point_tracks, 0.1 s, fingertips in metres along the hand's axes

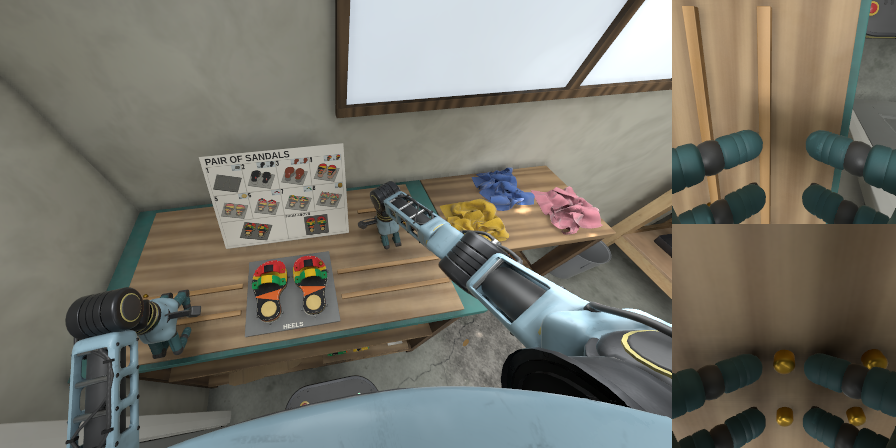R 181 48 844, 20 56 80, -16 -79 59, 21, tips 19 -19 109, 19 19 109, -19 19 109, -19 -19 109. L -362 238 572, -3 45 89, 18 88 -44, 22, tips 19 19 109, 19 -19 108, -19 -19 109, -19 19 109. Base. Head -10 53. Camera 1564, 0 -60 -80
0: (385.6, 216.6, 0.748)
1: (388.3, 241.6, 0.832)
2: (384.9, 231.9, 0.856)
3 thumb: (0.019, -0.019, 0.109)
4 index: (0.019, 0.019, 0.109)
5 middle: (-0.019, 0.019, 0.109)
6 ring: (-0.019, -0.019, 0.109)
10: (149.4, 317.9, 0.465)
11: (181.8, 332.5, 0.563)
12: (183.5, 313.7, 0.582)
13 thumb: (0.019, 0.019, 0.109)
14 index: (0.019, -0.019, 0.108)
15 middle: (-0.019, -0.019, 0.109)
16 ring: (-0.019, 0.019, 0.109)
base: (0.000, 0.000, 0.000)
head: (-0.180, 0.926)

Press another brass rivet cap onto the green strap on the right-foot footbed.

0: (385.5, 217.0, 0.749)
1: (388.1, 241.9, 0.833)
2: (384.7, 232.1, 0.858)
4 index: (0.019, 0.019, 0.108)
6 ring: (-0.019, -0.020, 0.109)
10: (149.4, 317.9, 0.465)
11: (181.7, 332.6, 0.563)
12: (183.5, 313.7, 0.582)
15 middle: (-0.019, -0.018, 0.109)
base: (0.000, 0.000, 0.001)
head: (-0.179, 0.926)
